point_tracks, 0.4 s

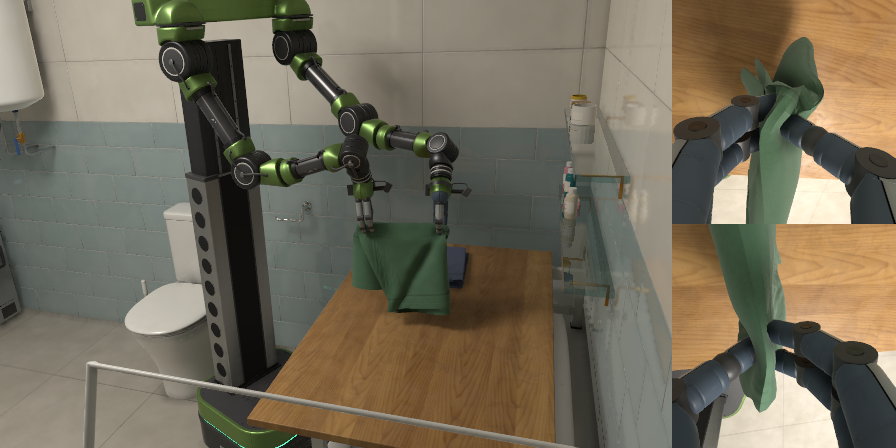R 93 13 1686, 12 98 13, -23 16 -96, 4, tips 0 -24 143, 12 -3 145, -12 -3 145. L 294 19 1651, 2 97 24, -22 24 -95, 0, tips 0 5 141, 12 -7 147, -12 -11 144. Base. Camera 909, -5 -93 -35
0: (362.2, 186.5, 1.670)
1: (367.8, 226.9, 1.697)
2: (366.4, 228.2, 1.675)
3: (0.000, -0.024, 0.143)
4: (0.012, -0.003, 0.145)
5: (-0.012, -0.003, 0.145)
10: (439.6, 188.0, 1.623)
11: (438.4, 230.5, 1.642)
12: (438.8, 228.8, 1.661)
13: (0.000, 0.005, 0.141)
14: (0.012, -0.007, 0.147)
15: (-0.012, -0.011, 0.144)
base: (0.000, 0.000, 0.000)

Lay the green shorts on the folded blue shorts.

0: (362.0, 186.3, 1.670)
1: (367.5, 226.8, 1.695)
2: (366.2, 228.0, 1.676)
3: (0.000, -0.001, 0.134)
4: (0.012, -0.021, 0.134)
5: (-0.012, -0.020, 0.135)
10: (439.5, 187.8, 1.622)
11: (438.4, 230.4, 1.641)
12: (438.8, 228.6, 1.660)
13: (0.000, -0.013, 0.131)
14: (0.012, 0.017, 0.134)
15: (-0.012, 0.001, 0.138)
base: (-0.005, 0.012, -0.007)
